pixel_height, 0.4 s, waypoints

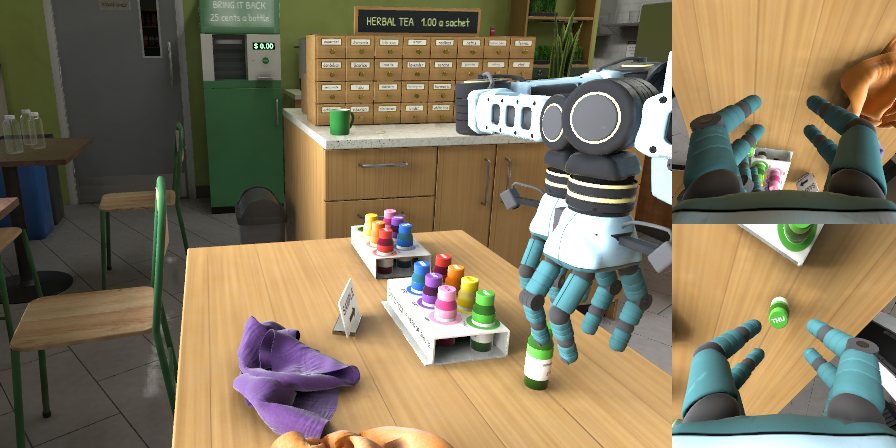R 287 301 674, 0 100 0, 74 0 67, 46, tips 19 -31 131, 19 31 131, -19 31 131, -19 -31 131. L 249 276 516, 0 100 0, -93 0 -37, 46, tips 19 31 131, 19 -31 131, -19 -31 131, -19 31 131. Base. Camera 436, 0 29 96, 100 0 0

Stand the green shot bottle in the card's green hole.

R544313107500500500490t500505500i500495500m500495500r500505500 L579334160500500500499i500500500m500500500r500500500 B500500500
